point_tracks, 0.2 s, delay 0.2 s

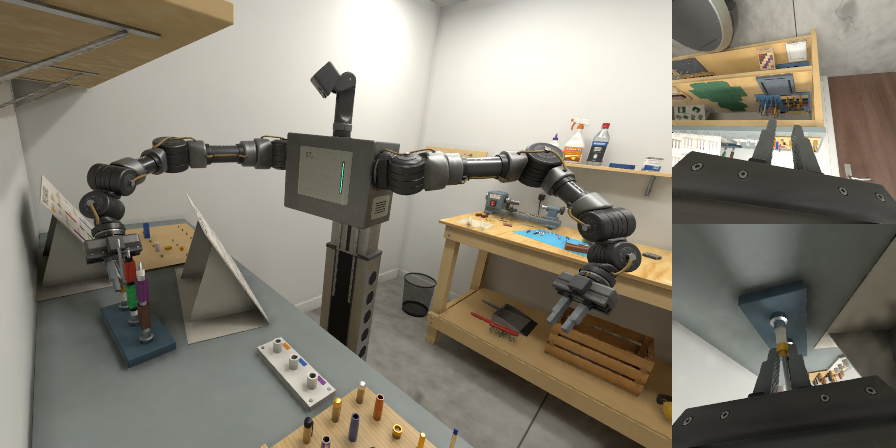R -518 148 736, 37 91 -18, 68 -14 72, 14. L 520 231 704, -67 74 -8, 36 23 -91, 22. Base. Camera 1341, 9 -96 -28
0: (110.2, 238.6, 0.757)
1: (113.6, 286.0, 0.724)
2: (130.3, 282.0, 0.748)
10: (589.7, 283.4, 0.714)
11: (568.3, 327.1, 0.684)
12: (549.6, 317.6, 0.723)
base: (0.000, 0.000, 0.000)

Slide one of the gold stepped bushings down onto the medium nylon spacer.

0: (110.1, 239.0, 0.757)
1: (110.8, 287.2, 0.720)
2: (132.8, 281.8, 0.752)
10: (589.9, 283.5, 0.713)
11: (568.4, 327.2, 0.684)
12: (549.7, 317.7, 0.722)
